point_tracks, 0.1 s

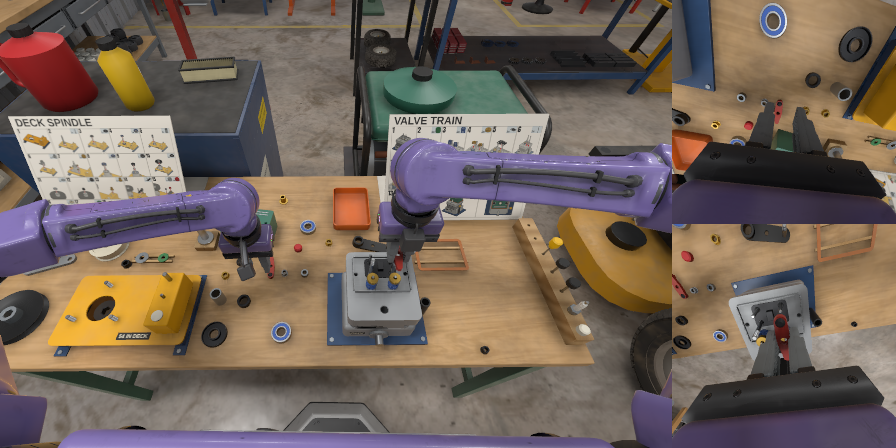R 117 55 556, 0 60 80, 100 0 1, 18. L -174 92 658, 0 60 80, -100 5 -4, 28. Base. Camera 715, 0 -60 -80
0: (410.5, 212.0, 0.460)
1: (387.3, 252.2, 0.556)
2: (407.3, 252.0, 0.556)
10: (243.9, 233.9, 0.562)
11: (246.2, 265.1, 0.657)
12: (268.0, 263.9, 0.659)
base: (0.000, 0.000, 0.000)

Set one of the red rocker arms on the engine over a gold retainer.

0: (410.0, 213.7, 0.463)
1: (391.7, 253.3, 0.559)
2: (402.2, 253.2, 0.559)
10: (243.8, 233.9, 0.562)
11: (246.2, 265.1, 0.657)
12: (267.9, 264.0, 0.659)
